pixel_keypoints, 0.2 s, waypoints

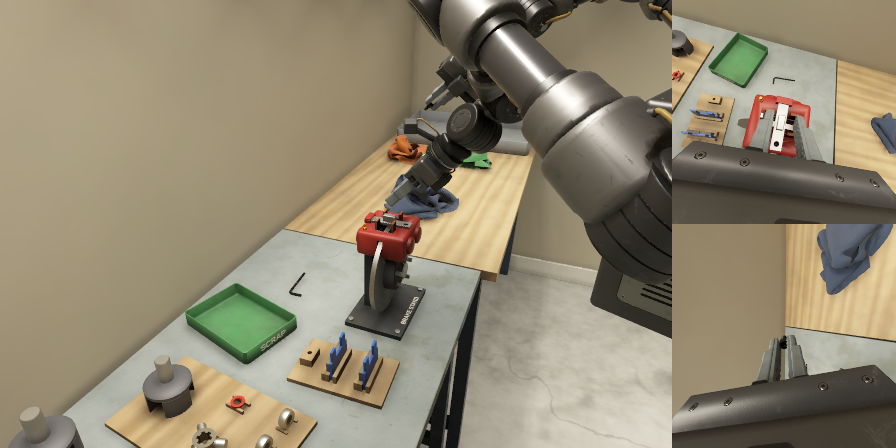R 236 -295 1148, -53 36 77, 75 63 22, 11. L 121 -57 964, -59 53 60, 43 -43 80, 28. Base. Camera 687, -3 -89 -46

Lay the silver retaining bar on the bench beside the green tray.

R632272500592313501598322499 L599404502561452499553463504
